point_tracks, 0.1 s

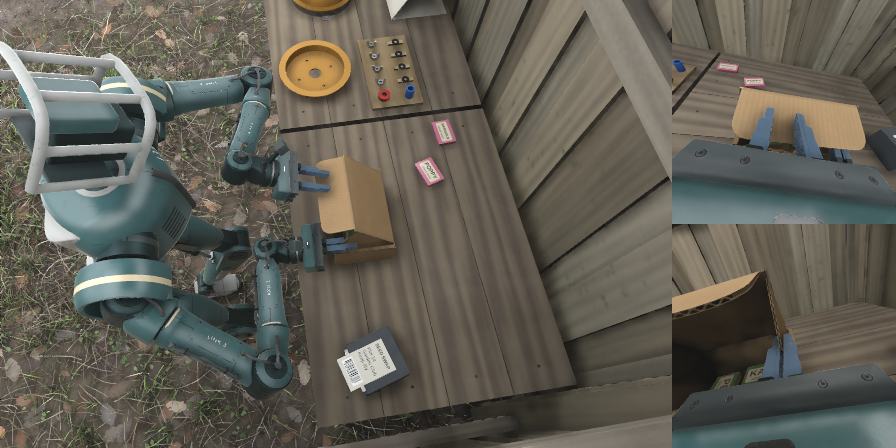R 39 49 1135, 99 -11 3, 11 92 -38, 2. L -28 -102 1103, 91 11 40, 6 92 -39, 28. Base. Camera 1171, 0 -40 -92
0: (302.1, 248.1, 1.132)
1: (350.4, 238.6, 1.139)
2: (351.5, 247.0, 1.131)
10: (274.5, 172.7, 1.056)
11: (323.5, 189.3, 1.094)
12: (322.6, 171.4, 1.113)
base: (0.000, 0.000, 0.000)

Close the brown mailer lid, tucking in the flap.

0: (302.0, 248.1, 1.131)
1: (350.4, 238.7, 1.137)
2: (351.4, 246.4, 1.130)
10: (277.3, 177.4, 1.080)
11: (326.1, 192.5, 1.113)
12: (325.2, 174.9, 1.132)
